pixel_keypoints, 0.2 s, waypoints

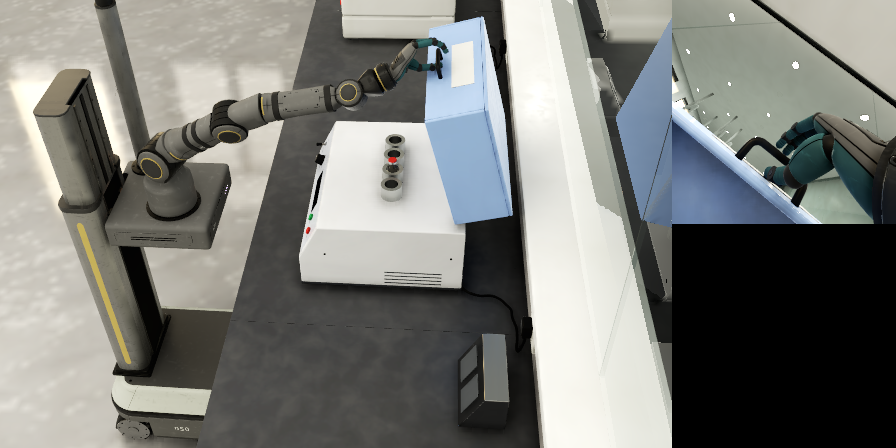R 234 -377 1817, 98 3 21, 15 -75 -64, 28, tips 12 19 105, 18 59 105, 3 59 106. Camera 1489, -5 -74 -67

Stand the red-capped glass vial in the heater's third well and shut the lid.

R551244500600265501605233498t500499500m500500500
